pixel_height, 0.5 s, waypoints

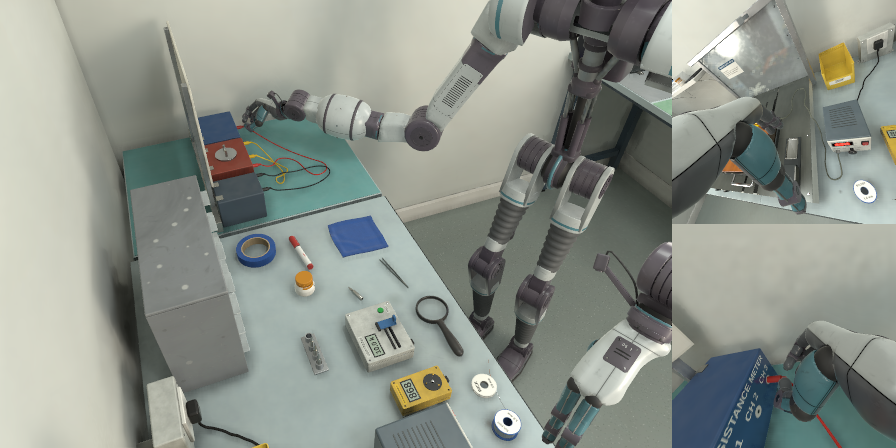R -360 1038 1631, -77 60 -20, -24 0 97, 6, tips 24 39 133, 27 77 135, 9 54 93. L 363 768 388, 0 100 0, 70 0 71, 119, tips 21 13 152, 30 -130 154, 6 -130 154. Base. Camera 1088, -1 69 73, 100 2 0

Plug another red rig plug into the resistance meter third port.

R268114108506479485501t500501500i500499500m500500500 L577405320i500500500m500500500 B500500500
